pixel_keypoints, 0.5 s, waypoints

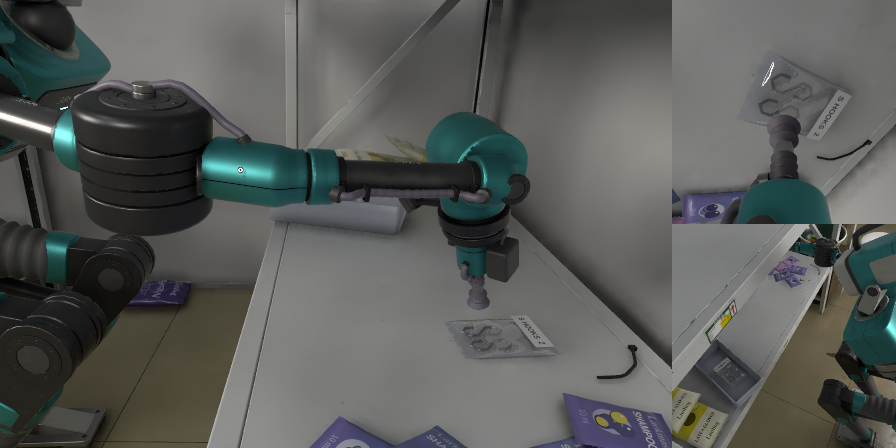R 161 89 543, 20 83 52, 64 -51 58, 40. Camera 759, 3 -93 -36

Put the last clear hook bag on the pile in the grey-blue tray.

R644491474636654476661604477
